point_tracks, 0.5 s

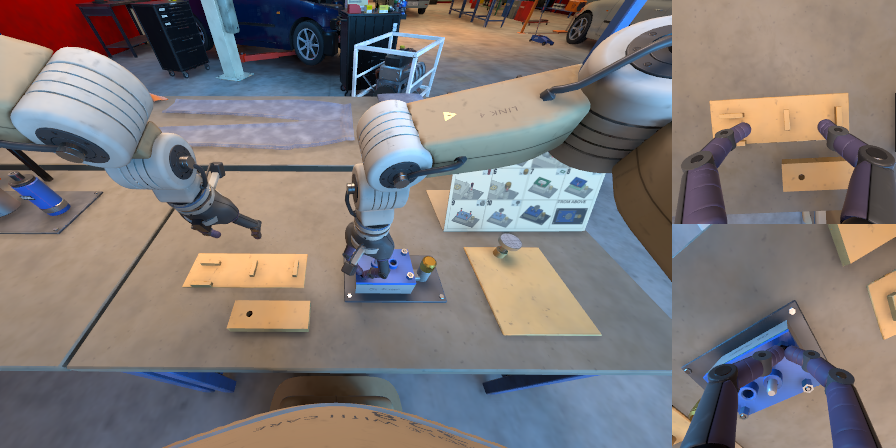R 59 104 486, 0 67 75, -84 -41 36, 0, tips 0 -8 143, 0 8 145. L -215 22 481, 0 40 91, 100 2 -1, 72, tips 0 45 146, 0 -44 147. Base. Head 0 48. Camera 516, 0 -67 -75
0: (368.3, 236.8, 0.397)
1: (366.3, 273.2, 0.483)
2: (358.1, 268.8, 0.490)
3: (0.000, -0.008, 0.143)
4: (0.000, 0.008, 0.145)
10: (205.0, 206.7, 0.371)
11: (256.0, 233.5, 0.480)
12: (213.6, 232.6, 0.482)
13: (0.000, 0.045, 0.146)
14: (0.000, -0.044, 0.147)
base: (0.000, 0.000, 0.000)
head: (0.002, 0.839)

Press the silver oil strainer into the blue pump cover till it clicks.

0: (368.5, 238.4, 0.400)
1: (379.4, 281.6, 0.474)
2: (346.7, 263.5, 0.504)
3: (0.000, -0.039, 0.146)
4: (0.000, 0.038, 0.146)
10: (205.1, 206.7, 0.371)
11: (256.0, 233.5, 0.480)
12: (213.7, 232.5, 0.481)
13: (0.000, 0.044, 0.146)
